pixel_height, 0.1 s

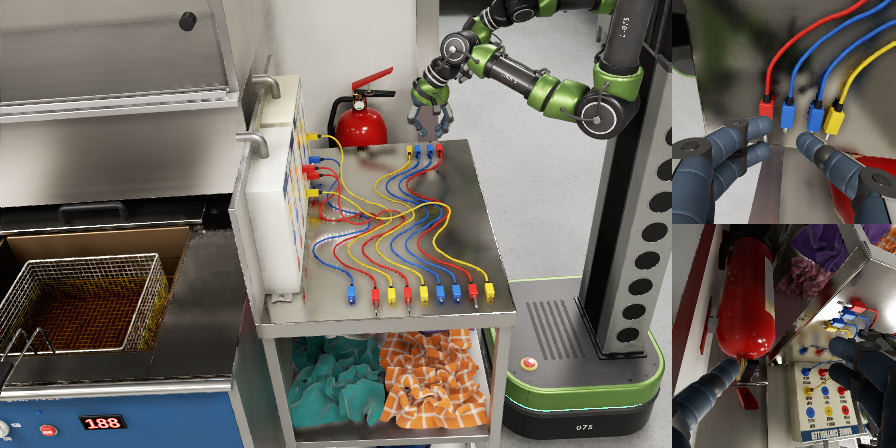R 240 735 1618, -62 73 -28, 42 0 -91, 71, tips 0 -45 145, 12 44 147, -12 44 147. L 167 811 1439, 4 99 16, -100 4 1, 19, tips 0 19 146, 12 -18 147, -12 -18 147. Base. Camera 878, -5 60 80, 100 9 0

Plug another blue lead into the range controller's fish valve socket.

R450069142500500500501i500500500m500500500 L429133058500500500499t500499500i500501500m500500500 B500500500
